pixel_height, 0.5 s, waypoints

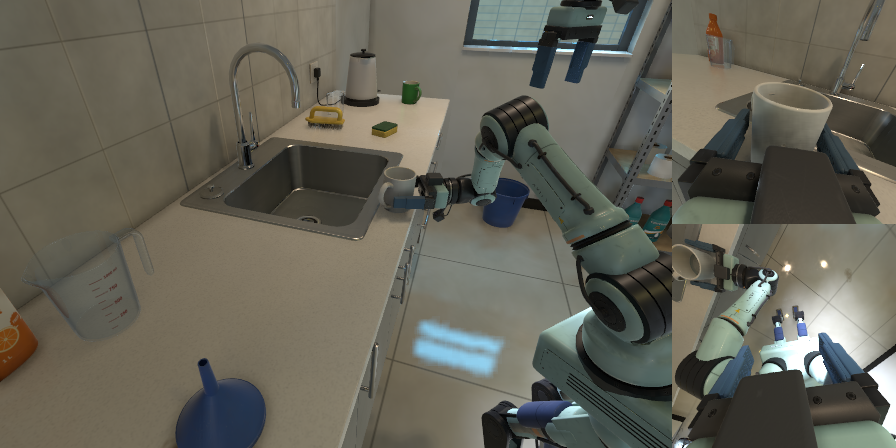R 440 155 756, 0 100 0, 90 0 43, 94. L 149 438 805, -100 0 -3, -3 0 100, 94. Camera 481, 0 55 83, 100 0 0

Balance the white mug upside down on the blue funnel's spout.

R556077327 L393190046500500500474
